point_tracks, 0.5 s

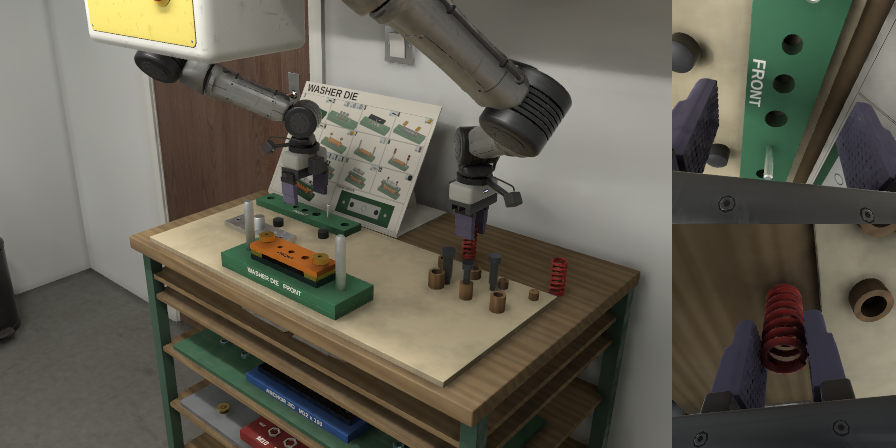R 267 10 1397, 1 92 39, -69 29 -66, 29. L -69 -70 1602, 1 92 39, 69 -29 66, 82. Base. Camera 635, -1 -92 -39
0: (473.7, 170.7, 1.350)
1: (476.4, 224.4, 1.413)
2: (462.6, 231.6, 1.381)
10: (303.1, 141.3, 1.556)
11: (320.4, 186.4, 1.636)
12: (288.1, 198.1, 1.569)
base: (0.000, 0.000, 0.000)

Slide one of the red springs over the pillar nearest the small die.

0: (416.5, 142.0, 1.322)
1: (420.4, 198.7, 1.382)
2: (408.1, 204.1, 1.356)
10: (303.3, 141.3, 1.555)
11: (320.6, 186.4, 1.636)
12: (288.3, 198.1, 1.569)
